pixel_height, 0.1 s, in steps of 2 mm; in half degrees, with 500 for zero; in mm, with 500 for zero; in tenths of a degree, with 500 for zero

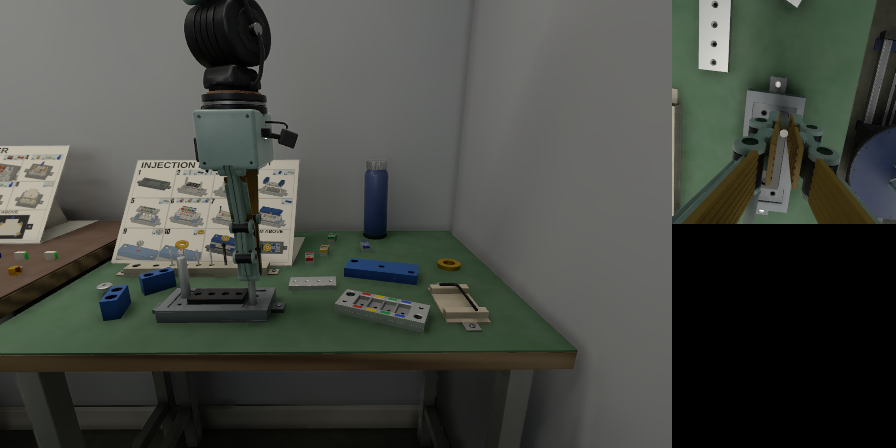R -144 216 504, 0 100 0, 0 0 -100, 10. Base. Camera 1089, 0 28 96, 100 1 0

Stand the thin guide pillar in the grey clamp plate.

R249264437500500500510
